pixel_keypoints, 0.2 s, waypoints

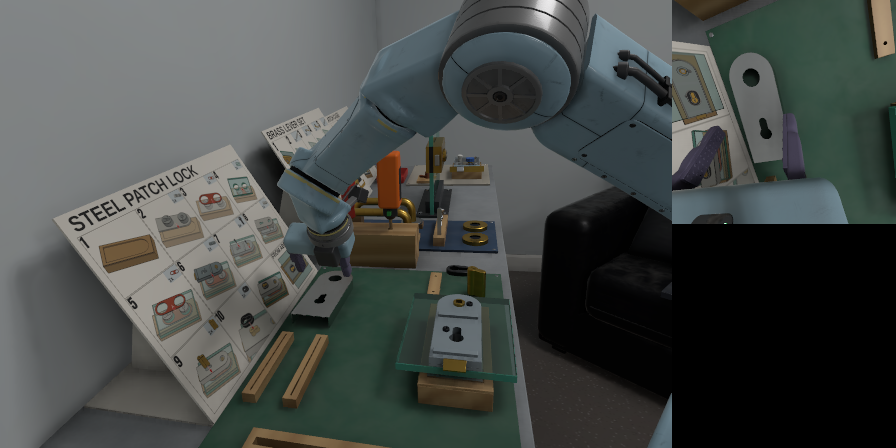R 12 73 772, 21 68 70, 94 6 -34, 72. Base. Camera 403, -8 -94 -34

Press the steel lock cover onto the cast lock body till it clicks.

R489495498480566498532573499 B500500500
